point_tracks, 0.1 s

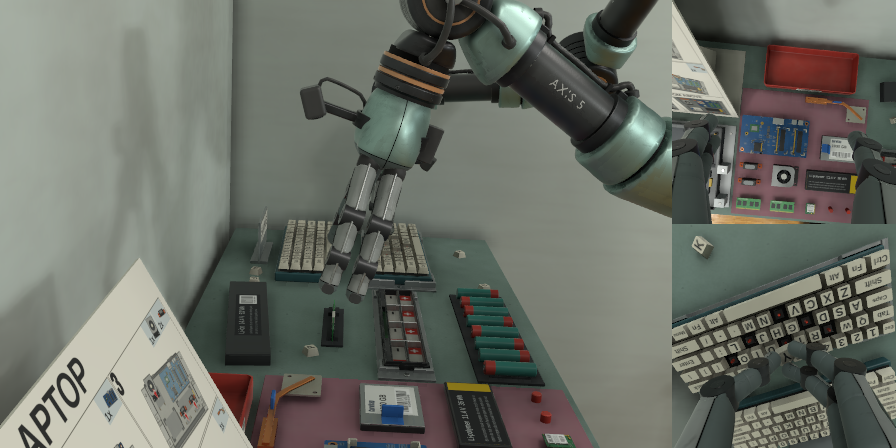R 88 -2 1518, -4 97 25, -30 23 -93, 3, tips 0 -12 146, 12 12 147, -12 5 145. L 5 26 749, -36 91 23, -3 -26 97, 126, tips 0 75 145, 12 -74 147, -12 -74 147. Base. Camera 1255, 5 -97 -26
0: (388.2, 155.4, 1.487)
1: (386.1, 220.5, 1.528)
2: (383.0, 223.4, 1.507)
3: (0.000, -0.012, 0.146)
4: (0.012, 0.012, 0.147)
5: (-0.012, 0.005, 0.145)
10: (391.7, 124.9, 0.722)
11: (338.2, 230.5, 0.820)
12: (344.4, 278.9, 0.678)
13: (0.000, 0.075, 0.145)
14: (0.012, -0.074, 0.147)
15: (-0.012, -0.074, 0.147)
base: (0.000, 0.000, 0.000)

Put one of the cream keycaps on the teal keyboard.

0: (387.9, 159.8, 1.489)
1: (385.4, 225.0, 1.528)
2: (382.6, 227.6, 1.510)
3: (0.000, -0.007, 0.145)
4: (0.012, 0.005, 0.144)
10: (391.6, 124.8, 0.722)
11: (338.3, 230.3, 0.820)
12: (344.5, 278.8, 0.679)
